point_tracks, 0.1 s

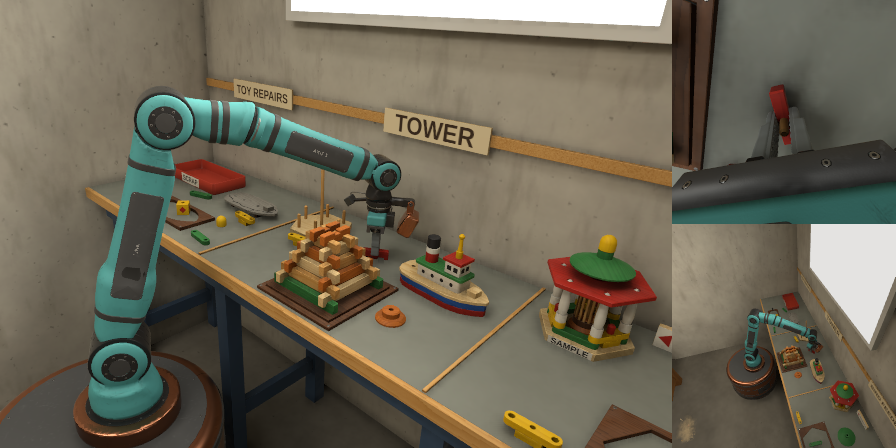R 110 71 1385, -4 92 39, 18 -38 91, 15. Base. Camera 636, 4 -92 -40
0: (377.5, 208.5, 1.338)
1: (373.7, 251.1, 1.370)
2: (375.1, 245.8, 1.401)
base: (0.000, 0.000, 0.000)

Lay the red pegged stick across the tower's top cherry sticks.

0: (377.6, 206.5, 1.336)
1: (374.1, 248.1, 1.374)
2: (374.9, 245.0, 1.393)
